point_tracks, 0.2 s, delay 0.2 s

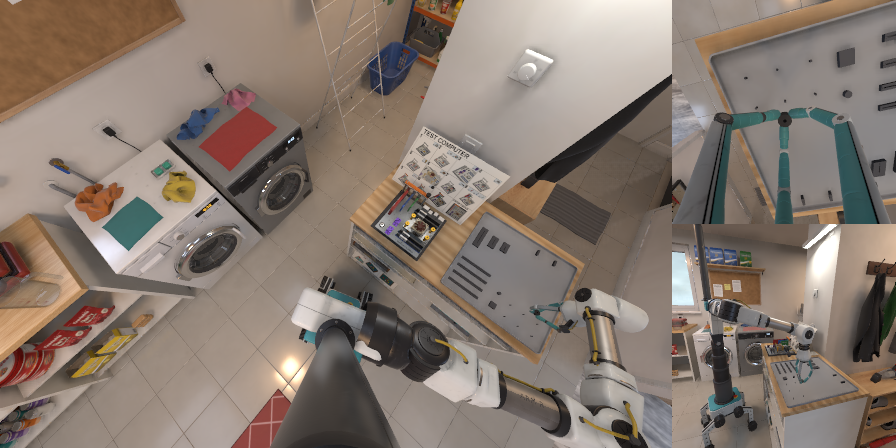R 824 366 918, 1 36 93, -11 -93 36, 15, tips 0 -12 198, 13 7 199, -13 8 199. Base. Camera 1062, -1 -36 -93
0: (563.6, 312.5, 0.806)
1: (538.0, 316.9, 0.912)
2: (534.2, 307.7, 0.924)
3: (0.000, -0.012, 0.198)
4: (0.013, 0.007, 0.199)
5: (-0.013, 0.008, 0.199)
base: (0.000, 0.000, 0.000)

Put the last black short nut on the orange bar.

0: (536.2, 282.9, 0.827)
1: (514.5, 288.3, 0.935)
2: (510.7, 284.1, 0.942)
3: (0.000, 0.000, 0.194)
4: (-0.002, -0.002, 0.192)
5: (0.004, -0.003, 0.192)
